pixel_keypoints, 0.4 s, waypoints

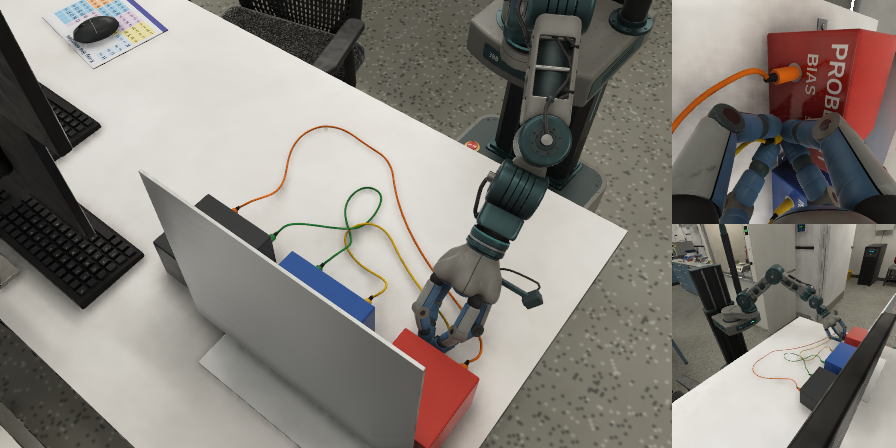R 150 179 1028, -42 88 24, -88 -33 -35, 7, tips 0 -16 155, 8 0 156, 0 10 157, -19 0 157. Camera 994, -4 -59 -81

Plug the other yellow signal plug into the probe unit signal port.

R628582496596686495586680497t500518489i469500476m500468476r532500479
